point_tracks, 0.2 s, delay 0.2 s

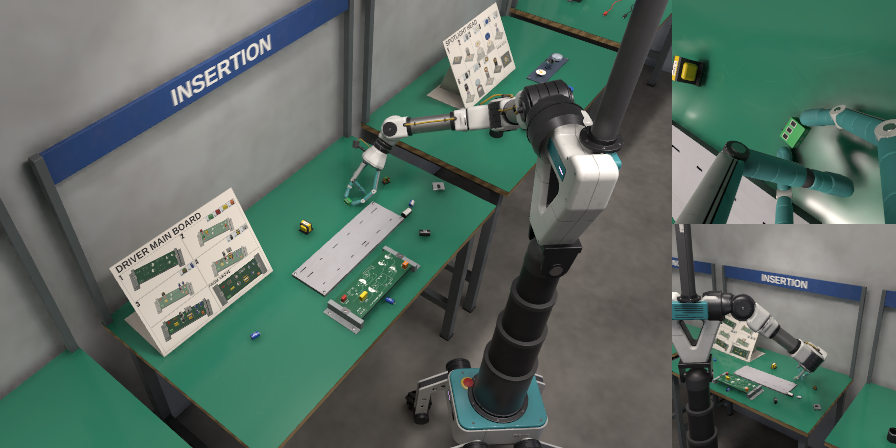R 41 -89 2174, -53 79 30, 64 15 75, 55, tips 0 53 154, 21 12 200, -21 12 200. Base. Camera 1513, 0 -70 -71
0: (366.0, 168.8, 2.138)
1: (340.0, 195.2, 2.146)
2: (353.6, 199.1, 2.202)
3: (0.000, 0.053, 0.154)
4: (0.021, 0.012, 0.200)
5: (-0.021, 0.012, 0.200)
base: (0.000, 0.000, 0.000)

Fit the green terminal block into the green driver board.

0: (365.4, 169.8, 2.140)
1: (339.6, 196.2, 2.148)
2: (353.0, 200.1, 2.203)
4: (0.019, 0.011, 0.200)
5: (-0.019, 0.011, 0.200)
